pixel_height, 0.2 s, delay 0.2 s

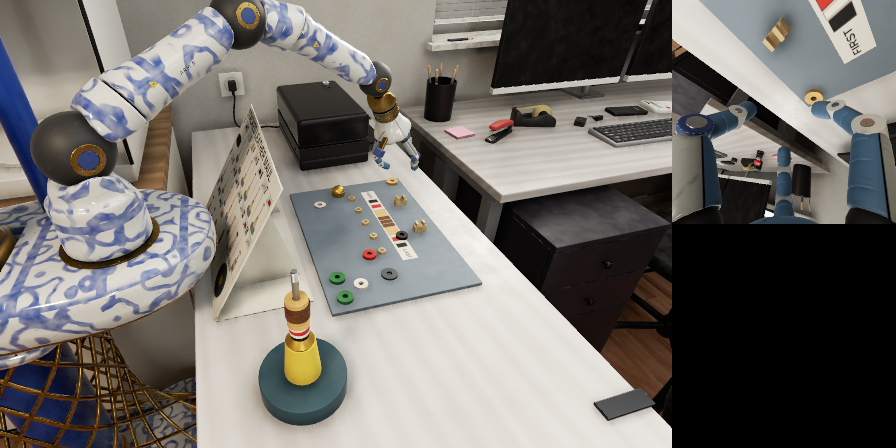R 169 499 1005, 35 90 26, -55 -3 83, 70, tips 0 -43 146, 38 21 145, -37 22 146. Base. Camera 607, -1 57 82, 100 1 0

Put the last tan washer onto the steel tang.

R406158082502491494499t500501500i500500500m500500500 B500500500
